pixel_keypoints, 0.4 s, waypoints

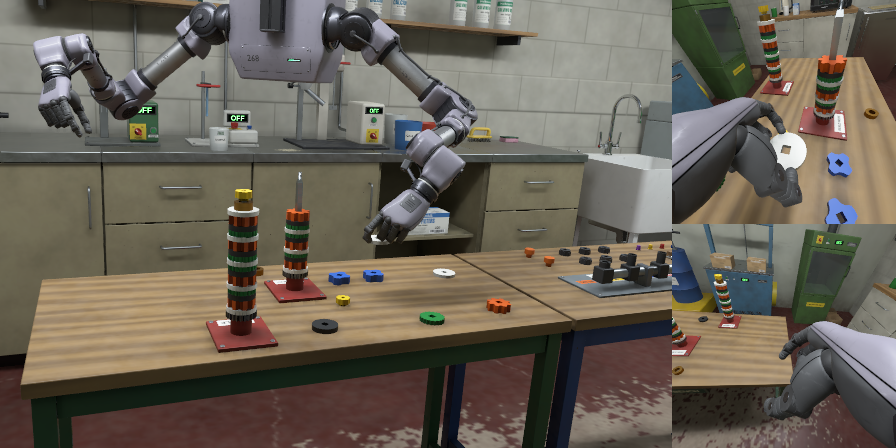R -603 -221 1468, 40 88 26, 0 28 -96, 40, tips 15 9 124, 24 84 126, 5 43 74, -11 40 66, -27 38 59. L 96 39 1401, -39 78 50, 58 -21 79, 33, tips 16 -14 111, 24 -79 112, 5 -44 63, -12 -42 56, -27 -39 52. Base. Camera 493, 6 -97 -24

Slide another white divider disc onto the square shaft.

R220288500251357498242361503t500500500i499500500m500500499r500500500l500500500 L539414463522479462512484471t501493499i500507498m500500500r500500500l500500500 B500500500
